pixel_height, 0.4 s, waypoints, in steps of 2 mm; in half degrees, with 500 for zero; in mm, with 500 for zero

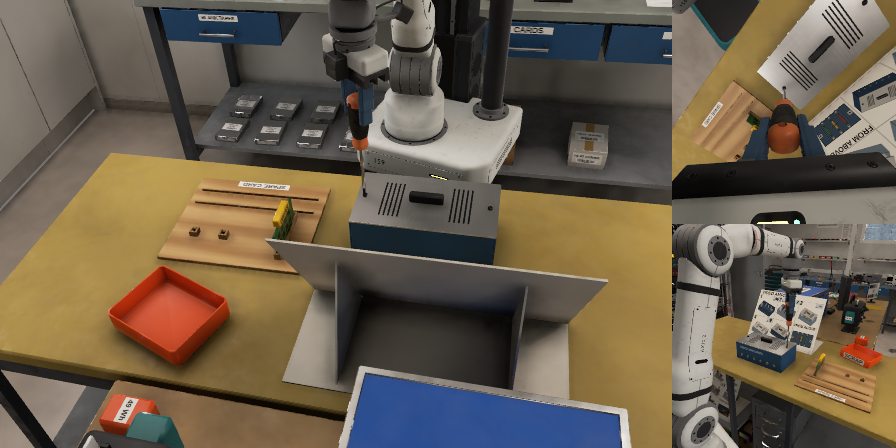R -6 563 887, 0 100 -1, 56 -1 -83, 31. Camera 1712, -5 67 74, 100 7 0

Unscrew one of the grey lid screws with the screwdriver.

R357110575500562500469
